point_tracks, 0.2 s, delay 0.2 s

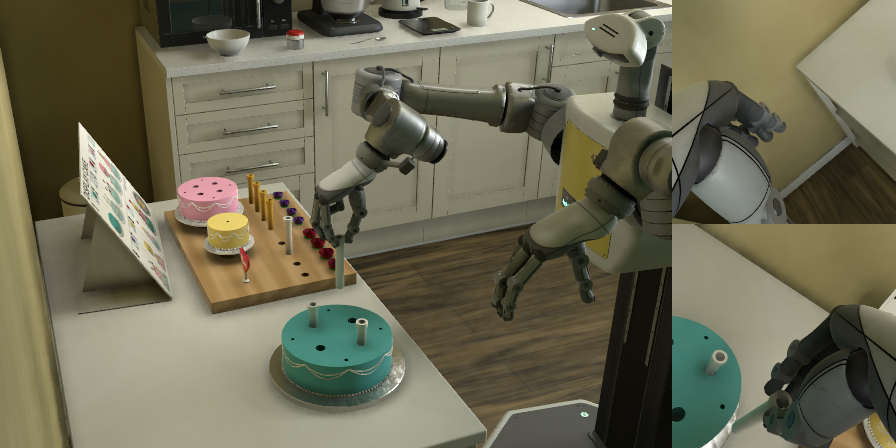R 7 24 1573, 0 89 45, -98 10 -19, 11, tips 16 35 134, 26 60 136, 7 64 135, -12 47 60. L 278 98 1145, 0 89 45, 97 -10 21, 104, tips 9 10 133, 25 -112 135, 6 -113 135, -11 -113 131. Base. Camera 947, -1 -89 -45
0: (338.5, 176.4, 1.519)
1: (346.8, 235.3, 1.576)
2: (330.5, 237.0, 1.571)
3: (0.016, 0.035, 0.134)
4: (0.026, 0.060, 0.136)
5: (0.007, 0.064, 0.135)
6: (-0.012, 0.047, 0.060)
10: (552.9, 215.4, 1.091)
11: (584.9, 290.3, 1.158)
12: (499.6, 301.5, 1.132)
13: (0.009, 0.010, 0.133)
14: (0.025, -0.112, 0.135)
15: (0.006, -0.113, 0.135)
16: (-0.011, -0.113, 0.131)
base: (0.000, 0.000, 0.000)

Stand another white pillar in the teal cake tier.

0: (351.5, 188.2, 1.466)
1: (356.6, 249.1, 1.522)
2: (345.6, 250.3, 1.518)
3: (0.016, 0.049, 0.130)
4: (0.024, 0.053, 0.133)
5: (0.006, 0.057, 0.132)
10: (553.1, 215.6, 1.091)
11: (585.0, 290.4, 1.158)
12: (499.7, 301.6, 1.132)
